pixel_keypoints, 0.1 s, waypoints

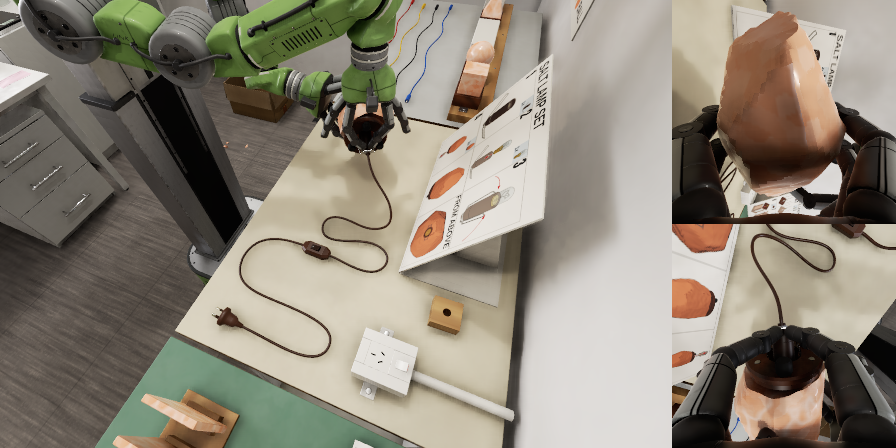R 61 -174 637, 4 60 80, -100 5 1, 1, tips 18 -9 146, 18 9 147, -18 83 142, -18 -83 142. L 65 -241 691, 92 39 -6, 17 -55 -82, 90, tips 19 53 147, 18 -53 146, -18 -60 146, -18 55 148. Base. Camera 590, -4 -58 -82

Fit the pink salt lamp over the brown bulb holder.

R530277517531362515524363515t501502500i500500499m500501500r500499499 L477302493534302502524357485t499474499i500544494m500551495r500457495 B500500500
